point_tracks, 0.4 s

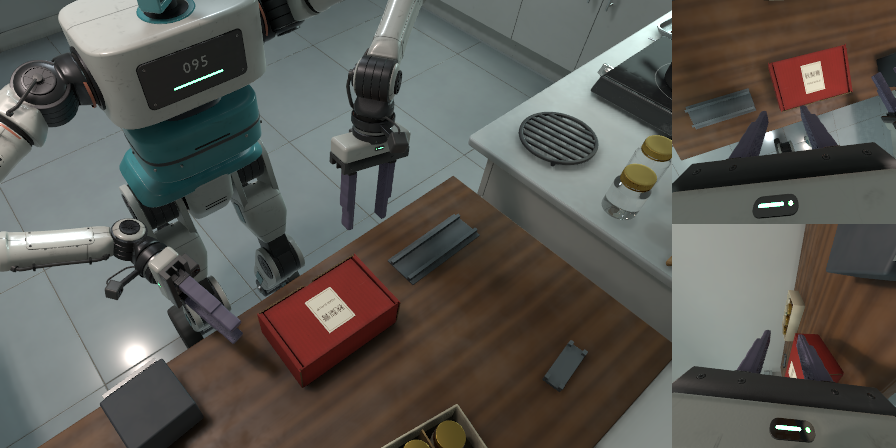R -176 178 874, 78 58 -24, -11 50 86, 50. L 51 -16 933, -4 78 62, -85 29 -43, 60. Base. Camera 928, 0 -62 -78
0: (181.4, 284.7, 0.903)
1: (229.8, 320.8, 0.844)
2: (232.6, 334.2, 0.904)
10: (368.5, 157.2, 0.859)
11: (344.5, 220.9, 0.916)
12: (381.4, 208.2, 0.950)
base: (0.000, 0.000, 0.000)

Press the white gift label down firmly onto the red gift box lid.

0: (181.3, 284.9, 0.903)
1: (229.6, 321.0, 0.844)
2: (232.4, 334.5, 0.904)
10: (370.7, 152.6, 0.856)
11: (347.0, 216.7, 0.914)
12: (384.0, 203.8, 0.948)
